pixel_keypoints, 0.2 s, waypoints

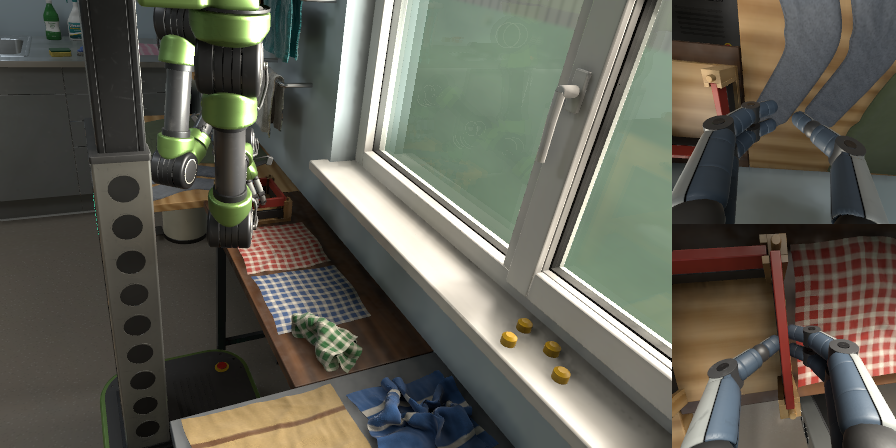R -240 -70 1623, 24 83 50, 41 38 -83, 3, tips 0 -11 144, 12 10 146, -12 9 146. L -405 -254 1790, -10 87 48, -41 -48 78, 16, tips 0 17 146, 12 -15 146, -12 -15 146. Base. Camera 822, 10 -87 -48

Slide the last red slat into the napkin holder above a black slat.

R409419505421470502422472507t500525487i500475486m500475485 L380336500379385498382389502t500499499i500500500m500500500 B500499500
